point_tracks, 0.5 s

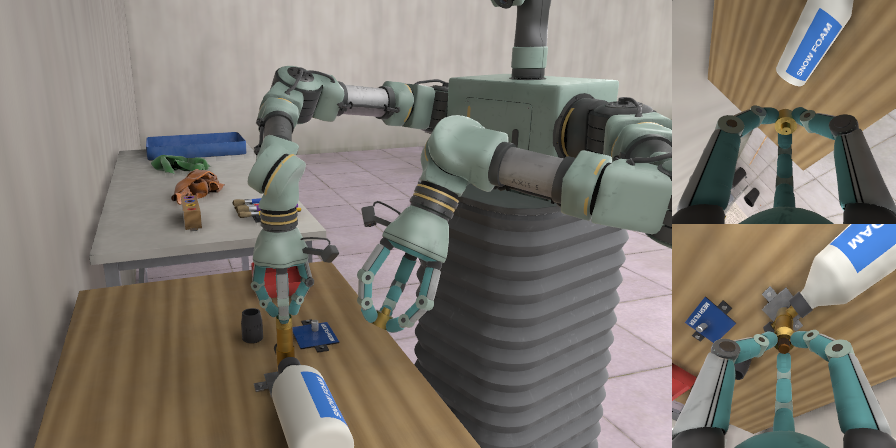R -89 146 990, 2 95 31, -81 19 -56, 19, tips 0 -18 146, 15 9 147, -15 9 146. L 63 122 770, -40 92 0, 15 6 99, 18, tips 0 19 146, 14 -7 146, -15 -7 146. Base. Camera 1433, -1 -95 -31
0: (279.4, 242.7, 0.953)
1: (292.4, 306.2, 1.001)
2: (272.6, 312.6, 0.979)
3: (0.000, -0.018, 0.146)
4: (0.015, 0.009, 0.147)
5: (-0.015, 0.009, 0.146)
10: (419.3, 231.9, 0.770)
11: (383.6, 313.9, 0.789)
12: (381.5, 316.6, 0.752)
13: (0.000, 0.019, 0.146)
14: (0.014, -0.007, 0.146)
15: (-0.015, -0.007, 0.146)
base: (0.000, 0.000, 0.000)

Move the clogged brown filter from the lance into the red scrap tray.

0: (279.0, 240.5, 0.952)
1: (292.0, 304.3, 1.000)
2: (272.2, 310.6, 0.978)
5: (-0.015, 0.009, 0.147)
10: (419.6, 231.6, 0.770)
11: (383.4, 314.1, 0.782)
12: (382.2, 315.7, 0.759)
13: (0.000, -0.005, 0.133)
14: (-0.010, 0.008, 0.129)
15: (0.008, 0.011, 0.129)
